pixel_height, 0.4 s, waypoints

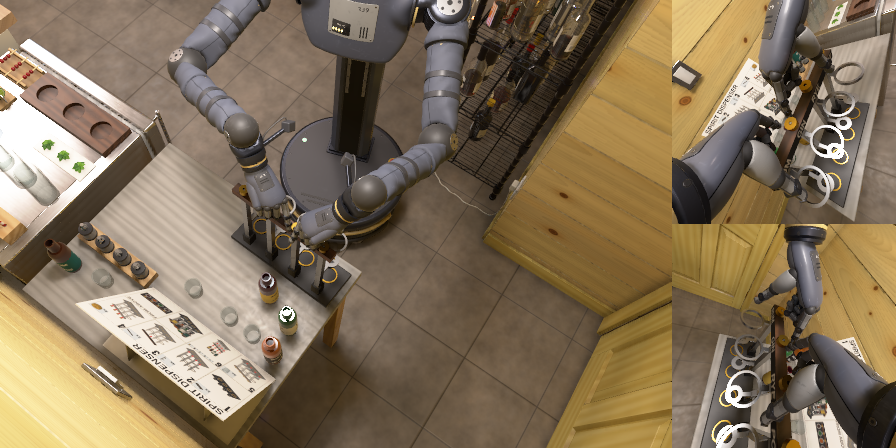R -90 1176 578, 1 100 -2, 49 -2 -87, 72, tips 15 -12 123, 19 105 124, 6 43 74, -10 40 66, -21 39 60. L 5 1178 512, 0 100 0, 97 0 23, 72, tips 15 12 123, 15 -105 124, 6 -44 74, -10 -40 66, -21 -39 60. Base. Camera 1463, 4 91 42, 100 -4 0

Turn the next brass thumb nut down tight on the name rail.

R273210284502496501485t500500500i506485504m500500499r500500500l499500499 L317231299500500500499t500500500i500499500m500500502r500500501l500500500 B500500500
